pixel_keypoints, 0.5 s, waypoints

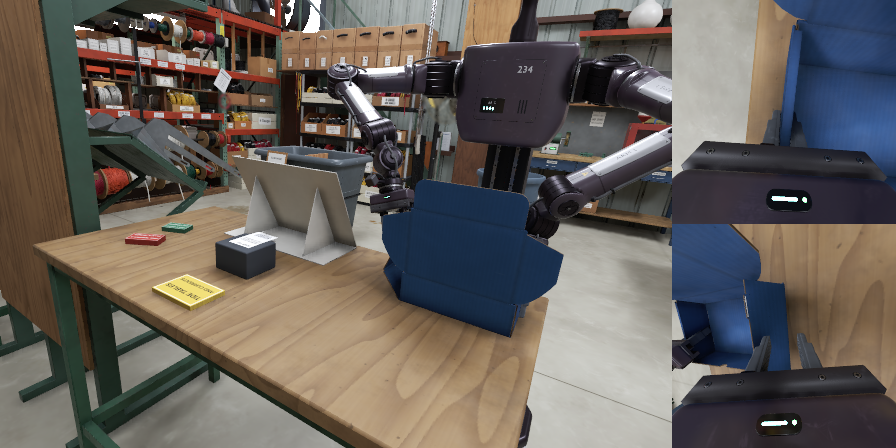R 157 36 966, 9 99 -10, -81 13 58, 38. L 408 195 832, -26 96 -6, -85 -20 49, 10. Base. Camera 427, 6 -95 -29

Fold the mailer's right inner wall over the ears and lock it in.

R577471468597539464569543474 L690556504673631498684635502 B500501500
